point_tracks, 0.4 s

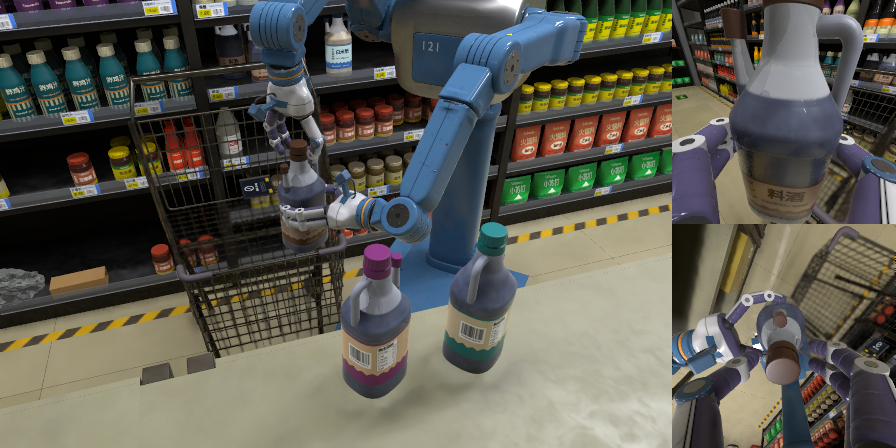R -70 -134 964, 8 73 68, -74 -41 53, 54, tips 0 -36 145, 12 35 146, -12 35 146. L -67 -45 1030, -81 -17 57, 57 -50 65, 81, tips 0 51 145, 12 -46 146, -12 -47 147. Camera 1499, -3 -81 -59
0: (288.0, 92.0, 0.883)
1: (311.3, 157.3, 0.945)
2: (283.3, 143.7, 0.984)
3: (0.000, -0.036, 0.145)
4: (0.012, 0.035, 0.146)
5: (-0.012, 0.035, 0.146)
10: (351.0, 209.7, 0.962)
11: (316.1, 188.4, 1.063)
12: (284.9, 212.6, 0.997)
13: (0.000, 0.051, 0.145)
14: (0.012, -0.046, 0.146)
15: (-0.012, -0.047, 0.147)

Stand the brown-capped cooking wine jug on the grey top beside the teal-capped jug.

0: (283.6, 75.1, 0.868)
1: (307.5, 142.6, 0.930)
2: (279.3, 129.4, 0.969)
5: (-0.012, 0.036, 0.146)
10: (351.3, 208.5, 0.961)
11: (314.1, 189.0, 1.057)
12: (287.6, 209.5, 1.001)
13: (0.000, 0.007, 0.135)
14: (0.012, -0.009, 0.139)
15: (-0.012, -0.011, 0.140)
